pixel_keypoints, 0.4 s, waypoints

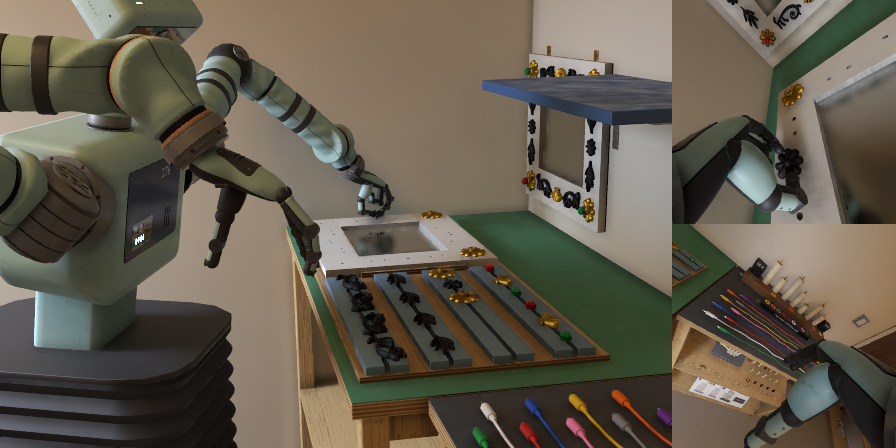R -72 35 821, 3 97 24, 98 2 -21, 81, tips 13 -10 103, 18 89 104, 3 90 105. L 90 -20 1936, 6 97 24, -81 19 -55, 17, tips 14 -19 91, 14 -60 92, 5 -38 53. Base. Camera 495, -3 -97 -24

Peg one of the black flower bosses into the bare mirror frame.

R418368500376550500475554500 L536408499535487501543484497t500492498i501506498m500500500 B500499499
